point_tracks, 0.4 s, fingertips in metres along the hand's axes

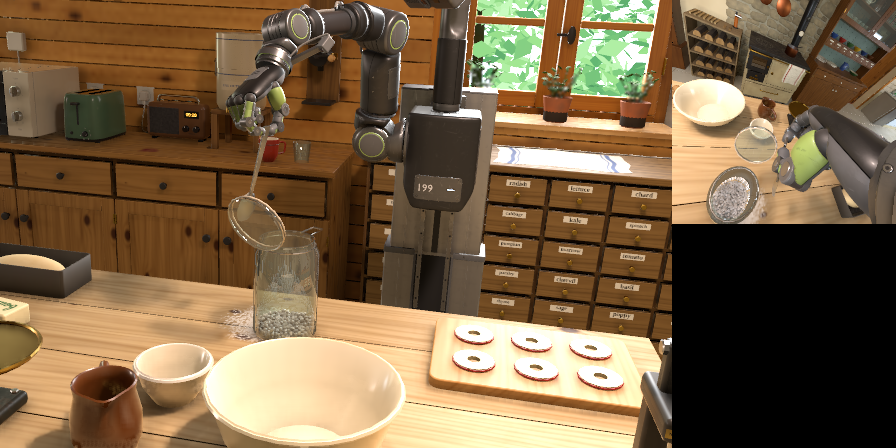R -120 -143 1127, 16 98 11, -67 19 -72, 4, tips 19 35 97, 22 61 96, 7 51 61, -12 48 56, -25 45 52. Camera 558, 5 -95 -29
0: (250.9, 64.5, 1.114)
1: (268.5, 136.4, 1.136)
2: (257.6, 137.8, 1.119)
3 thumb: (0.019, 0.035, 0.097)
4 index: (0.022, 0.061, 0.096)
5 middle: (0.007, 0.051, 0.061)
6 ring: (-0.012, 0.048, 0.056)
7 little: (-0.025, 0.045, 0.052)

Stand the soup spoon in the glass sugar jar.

0: (275.7, 65.7, 1.116)
1: (292.8, 137.3, 1.130)
2: (283.2, 138.4, 1.117)
3 thumb: (0.020, 0.042, 0.093)
4 index: (0.023, 0.055, 0.093)
